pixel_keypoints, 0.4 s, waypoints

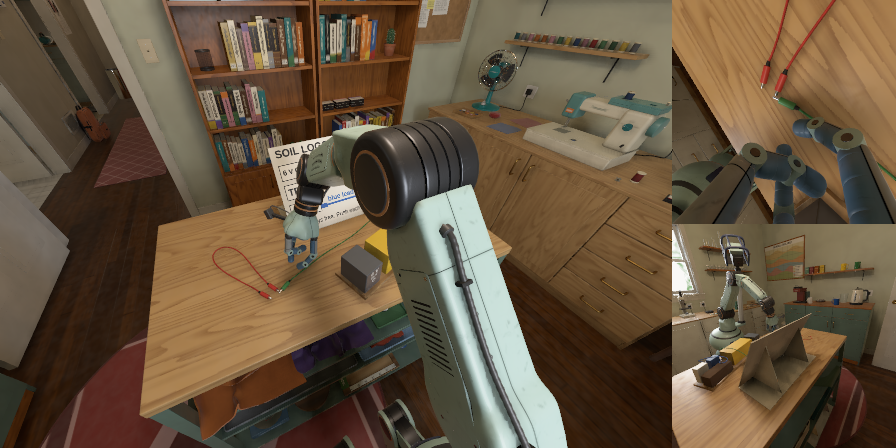R -116 103 677, -27 89 37, 61 -14 78, 28, tips 0 28 102, 17 9 147, -16 9 146. Base. Camera 1413, 0 -75 -66

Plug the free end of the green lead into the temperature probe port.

R458508527448570527457562521t500500499i501500500m499501500 B500500500
